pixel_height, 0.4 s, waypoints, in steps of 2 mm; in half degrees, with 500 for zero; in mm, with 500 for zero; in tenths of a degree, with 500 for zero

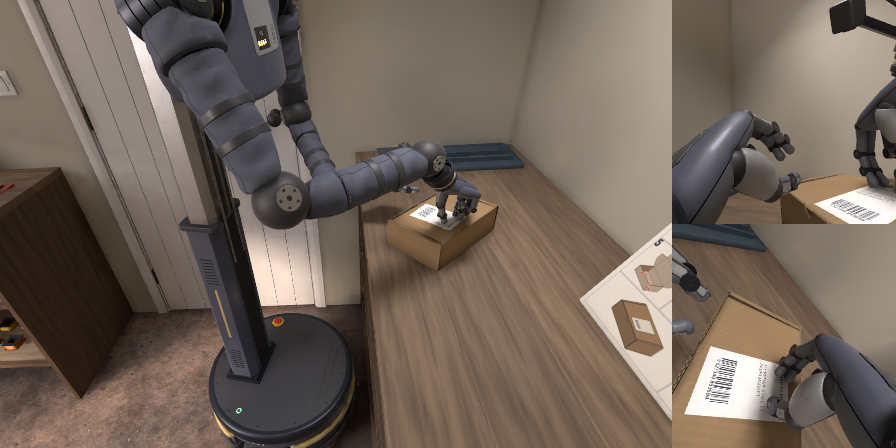R 253 489 754, 2 100 7, 89 -5 46, 25, tips 17 27 124, 24 67 125, 6 68 125, -10 40 65, -21 39 59. L 190 453 873, 93 32 -19, -37 84 -40, 21, tips 16 -28 125, 24 -64 125, 7 -64 125, -10 -40 66, -22 -39 60. Base. Camera 1439, -3 55 83, 100 5 0

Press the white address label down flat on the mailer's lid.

R450217473499502501505t497496500i500502500m501501500r499500501l500500501 L428164500500500500499t499498499i500500500m500500499r500500500l501500500 B500500500
